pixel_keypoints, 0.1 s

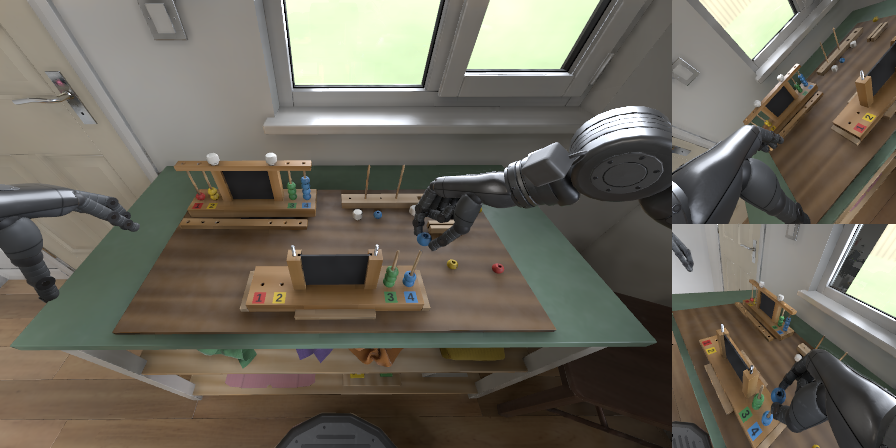R 150 19 394, -31 77 56, -50 -63 59, 9, tips 15 29 124, 16 62 125, 7 44 65, -10 42 57, -22 41 52. L -333 41 328, 0 69 72, -26 70 -67, 96, tips 15 12 123, 21 -106 124, 4 -106 125, -13 -107 122, -28 -104 102. Base. Head 0 37. Camera 489, 0 -69 -72

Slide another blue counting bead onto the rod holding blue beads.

R633431525593531526584519512t501506499i501494499m500500500r500500500l500500500 L172436502213599501293499501 B500500500
